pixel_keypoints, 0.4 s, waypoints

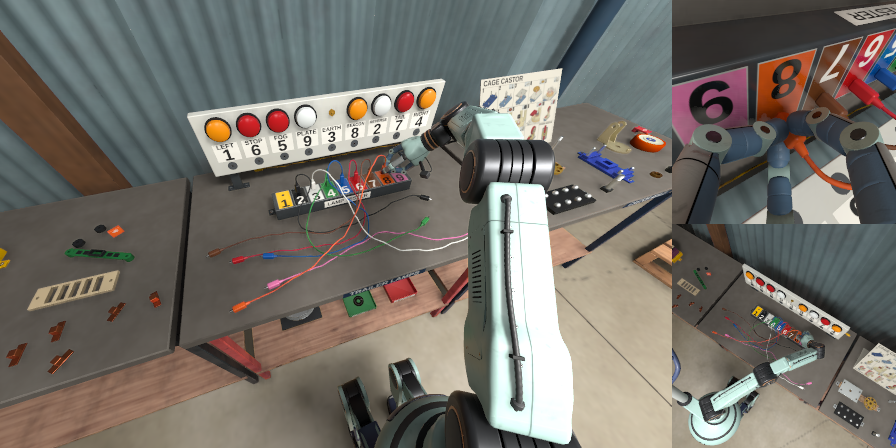R 173 -188 816, -65 37 66, -74 -51 -44, 3, tips 0 -5 143, 11 5 145, -12 2 145. Base. Head -18 50. Camera 567, 0 -65 -76

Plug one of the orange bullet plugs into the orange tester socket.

R580387500552421503546412497t500495501i504502501m496502500 E500500
